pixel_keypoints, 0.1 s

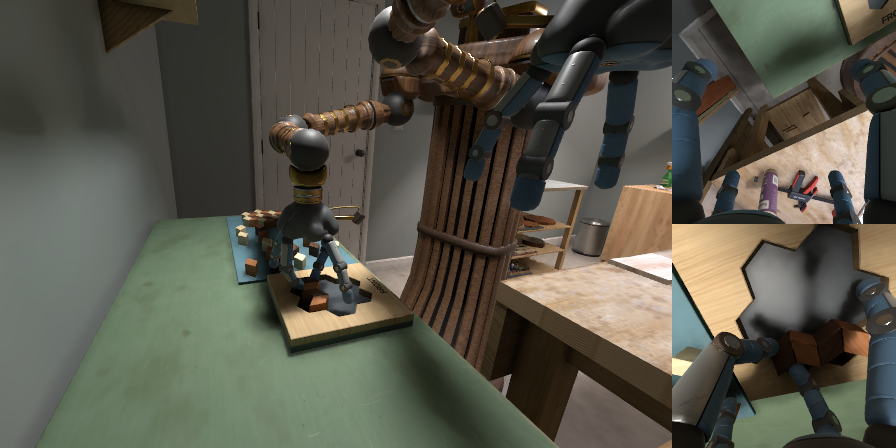R -65 122 694, -4 95 31, -64 22 -74, 26, tips 0 -22 179, 116 0 177, 0 23 179, -116 0 177. L 246 -43 315, -4 95 30, -59 -27 76, 195, tips 0 110 179, 110 0 179, 0 -110 179, -110 0 179. Base. Camera 377, 4 -95 -30

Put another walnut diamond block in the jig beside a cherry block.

R471505501478574504462586497t500498499i500500499m500501500r500500500 L772241500638416500882470500
